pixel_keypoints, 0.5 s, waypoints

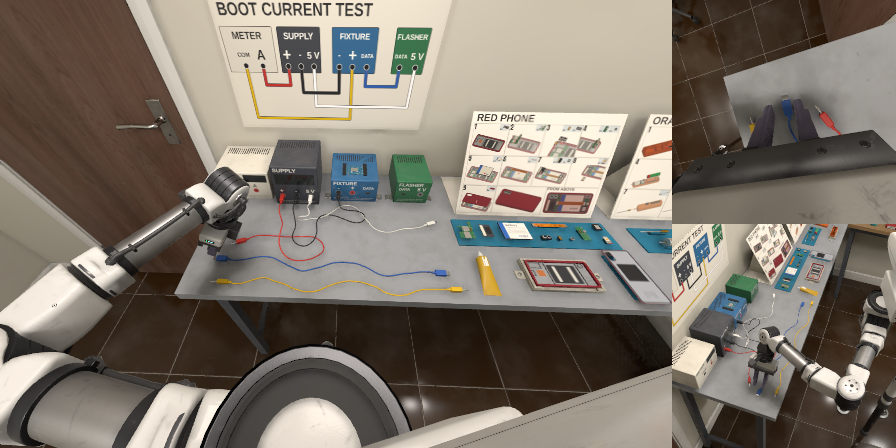R -310 56 649, -44 56 70, 10 -75 66, 28. Camera 592, 0 -66 -76

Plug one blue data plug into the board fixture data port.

R392511563382558556388536553
